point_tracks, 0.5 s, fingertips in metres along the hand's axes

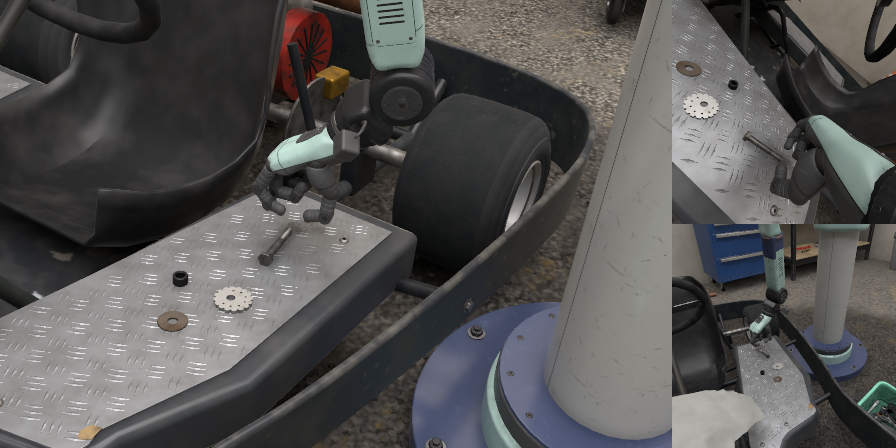R -52 -6 1062, -7 83 55, -94 -24 25, 13, tips 18 27 106, 18 66 108, 6 44 75, -10 40 66, -21 39 60. Camera 926, 3 -78 -63
0: (298.2, 134.2, 0.996)
1: (305.8, 221.2, 1.058)
2: (282.1, 215.1, 1.066)
3 thumb: (0.018, 0.027, 0.106)
4 index: (0.018, 0.066, 0.108)
5 middle: (0.006, 0.044, 0.075)
6 ring: (-0.010, 0.040, 0.066)
7 little: (-0.021, 0.039, 0.060)

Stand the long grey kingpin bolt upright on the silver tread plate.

0: (288.3, 158.9, 1.023)
1: (297.3, 242.2, 1.085)
2: (274.5, 236.3, 1.094)
